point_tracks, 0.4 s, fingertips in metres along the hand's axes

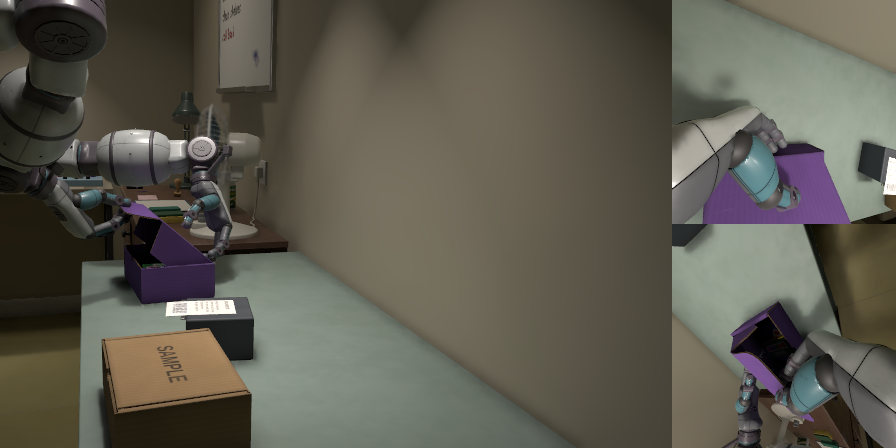R -462 -32 1360, 62 -17 77, 1 98 21, 0, tips 21 47 153, 29 66 154, 6 64 152. L -318 33 1457, -23 54 -81, -48 -79 -39, 71, tips 21 -12 153, 30 -103 154, 7 -105 155. Base. Camera 416, 4 -98 -18
0: (71.0, 217.2, 1.268)
1: (122.6, 203.9, 1.358)
2: (123.3, 213.0, 1.362)
3 thumb: (0.021, 0.047, 0.153)
4 index: (0.029, 0.066, 0.154)
5 middle: (0.006, 0.064, 0.152)
10: (218.5, 210.1, 1.553)
11: (187.7, 221.8, 1.439)
12: (209.7, 252.2, 1.475)
13 thumb: (0.021, -0.012, 0.153)
14 index: (0.030, -0.103, 0.154)
15 middle: (0.007, -0.105, 0.155)
base: (0.000, 0.000, 0.000)

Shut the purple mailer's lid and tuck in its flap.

0: (79.1, 240.0, 1.283)
1: (128.6, 220.2, 1.369)
2: (130.3, 229.0, 1.374)
3 thumb: (0.024, 0.070, 0.144)
4 index: (0.029, 0.049, 0.147)
5 middle: (0.006, 0.060, 0.151)
10: (218.4, 210.6, 1.554)
11: (187.7, 222.3, 1.439)
12: (209.0, 252.4, 1.474)
13 thumb: (0.021, -0.013, 0.153)
15 middle: (0.005, -0.100, 0.155)
